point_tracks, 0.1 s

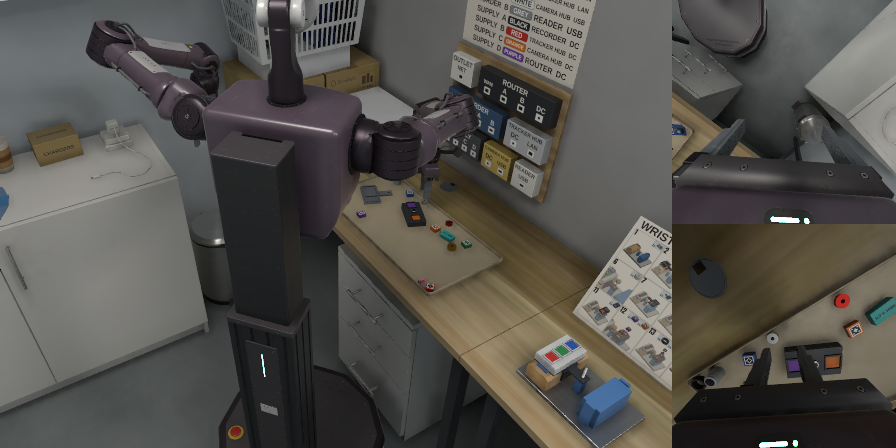R 287 -107 1830, 0 78 62, 9 62 -78, 36. L -376 -242 1756, 1 79 61, -94 -20 27, 110. Base. Camera 1864, -1 -79 -62
0: (427.9, 157.9, 1.755)
1: (422.4, 184.8, 1.852)
2: (426.1, 194.8, 1.808)
10: (207.6, 109.1, 1.682)
11: (194.8, 141.1, 1.773)
12: (232.0, 148.0, 1.738)
base: (0.000, 0.000, 0.000)

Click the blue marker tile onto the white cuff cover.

0: (428.2, 158.1, 1.754)
1: (422.6, 185.0, 1.851)
2: (426.4, 195.0, 1.807)
10: (207.8, 109.0, 1.680)
11: (194.9, 141.1, 1.771)
12: (232.2, 148.0, 1.737)
base: (0.004, 0.004, 0.000)
